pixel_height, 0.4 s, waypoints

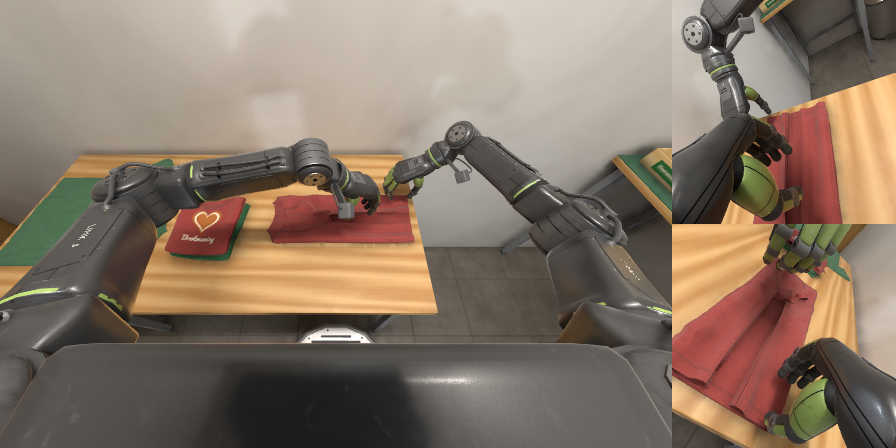R 201 546 444, -1 100 -1, -100 -1 0, 43, tips 15 18 124, 21 76 126, 4 76 125, -12 77 122, -28 79 109. L 60 470 326, 0 100 0, -91 0 -41, 40, tips 15 -19 124, 22 -74 127, 4 -74 125, -13 -74 122, -29 -74 110. Base. Head 0 58. Camera 596, 0 85 53, 100 0 0

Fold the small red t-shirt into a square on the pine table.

R398197037500500500499t500500500i500500500m500500500r500500500l500500500 L396224066501540500505t500502500i499498499m500498500r500497500l501495499 B500500500
